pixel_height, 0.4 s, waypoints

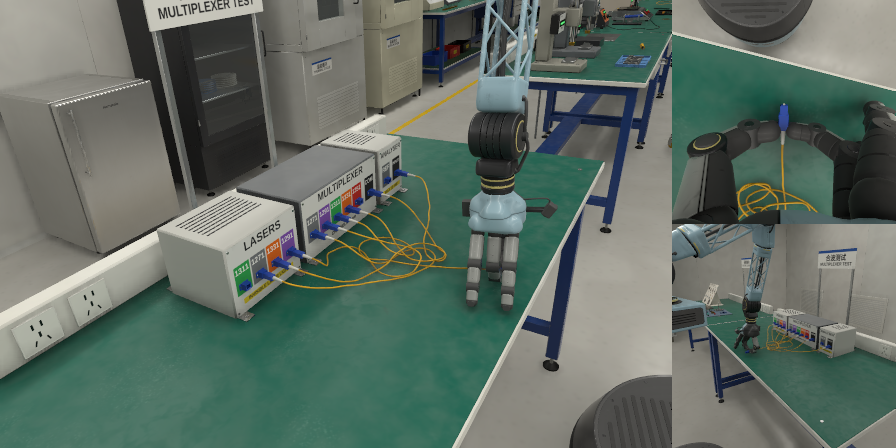R 282 574 861, 6 100 -6, -40 -3 -92, 6, tips 0 -16 156, 30 109 170, 0 13 159, -30 113 167. Camera 585, -3 46 89, 100 7 0

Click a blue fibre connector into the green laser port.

R498263031500500500494t500519487i500492505m500467475r500490506
